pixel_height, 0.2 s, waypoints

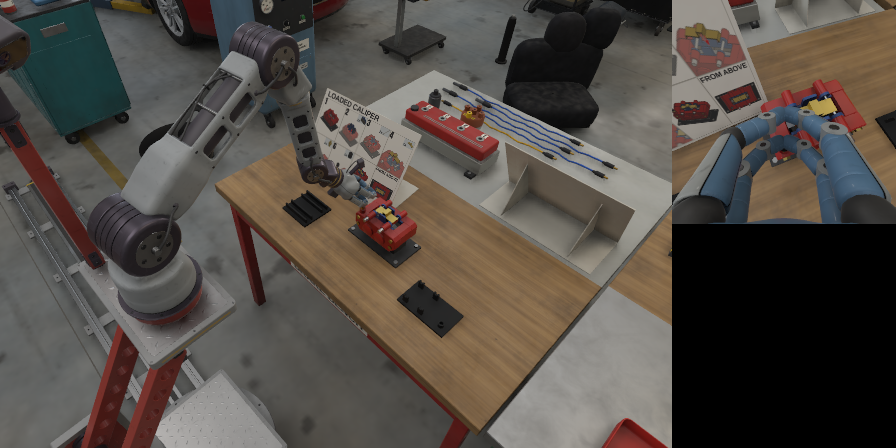R 91 977 1009, 64 72 27, 39 0 -92, 0, tips 19 -3 146, 18 6 147, -18 4 146, -18 -5 146. Base. Camera 1149, 0 74 67, 100 1 0

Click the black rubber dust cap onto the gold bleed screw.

R365195175499500501500t500527482i500460470m500463472r500536474 B500500500
